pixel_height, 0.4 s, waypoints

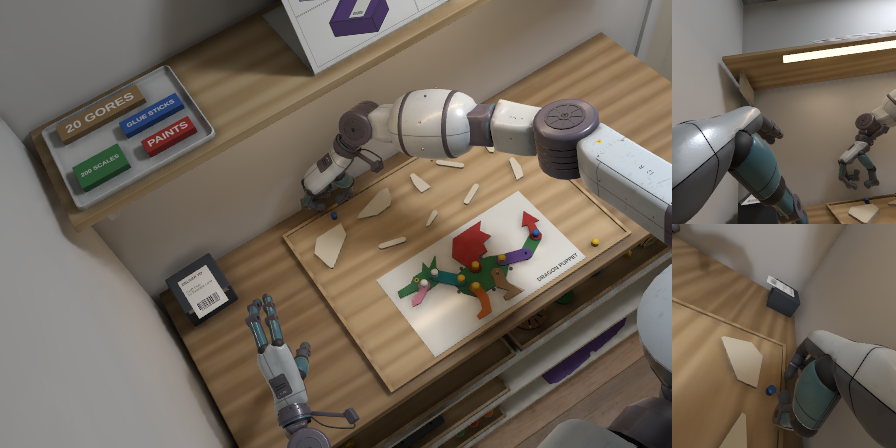R -227 1355 960, 0 100 0, -96 0 -28, 10, tips 24 37 133, 26 80 136, 9 54 92. L -297 1231 584, -9 40 91, 42 85 -33, 119, tips 22 14 152, 30 -130 154, 6 -130 154. Base. Camera 1402, -13 83 55, 99 16 0

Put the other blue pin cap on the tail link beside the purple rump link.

R331211025500500500500t500500500i500500500m500500500 L284326170i500500500m500500500 B500500500
